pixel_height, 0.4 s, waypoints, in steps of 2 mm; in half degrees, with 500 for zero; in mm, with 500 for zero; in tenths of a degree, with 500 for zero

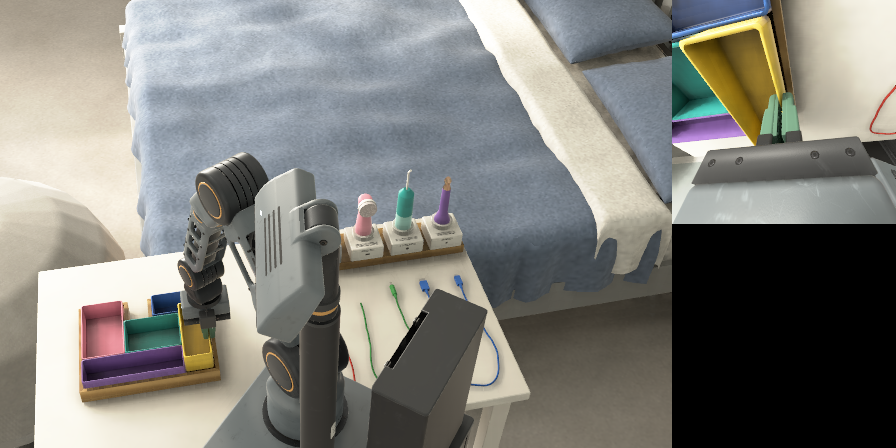R -233 1452 1163, 0 100 0, 98 0 22, 2. Base. Camera 2334, 2 70 72, 100 -3 0

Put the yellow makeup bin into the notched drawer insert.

R208330436500500500498
